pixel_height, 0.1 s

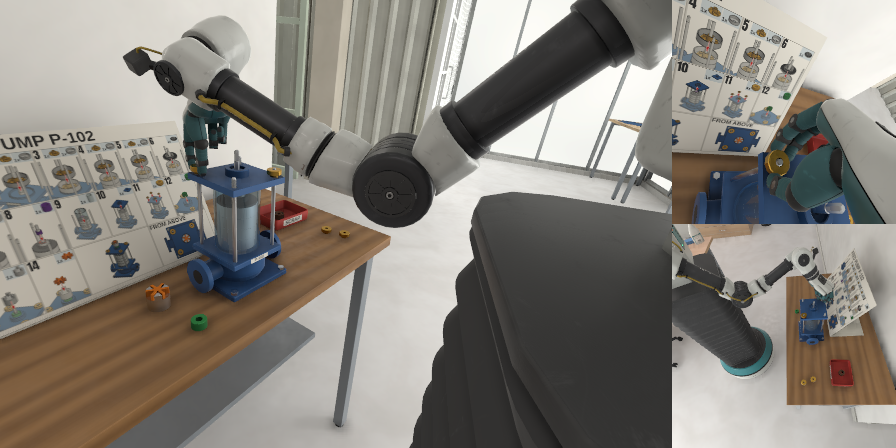R -227 206 648, -1 100 -2, -47 1 88, 19, tips 14 28 124, 24 63 126, 7 62 124, -10 40 58, -22 40 53. Base. Camera 435, 4 42 91, 99 -10 0

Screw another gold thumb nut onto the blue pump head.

R198165229500557499485t505520494i498489496m500491496r500501499l500500500 B500500500
